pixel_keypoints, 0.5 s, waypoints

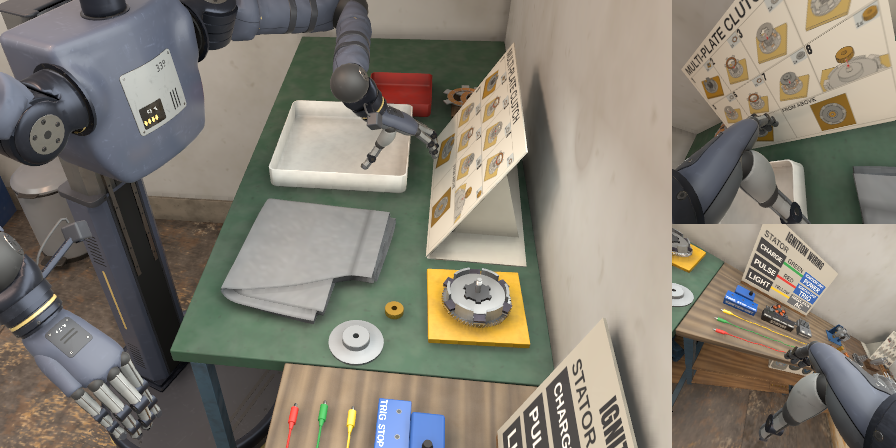R -275 212 769, 4 76 65, 87 30 -39, 96, tips 15 -12 123, 21 106 124, 4 106 125, -13 107 122, -28 104 102. L 135 -131 1302, 3 74 67, -97 19 -17, 96, tips 15 29 113, 22 -122 114, 4 -123 115, -13 -123 111, -29 -119 90. Camera 1705, -4 -76 -65

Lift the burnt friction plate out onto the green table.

R252660500247725500315780500 L564422368532492396592508355t499499501m500500500r500500500l500499499
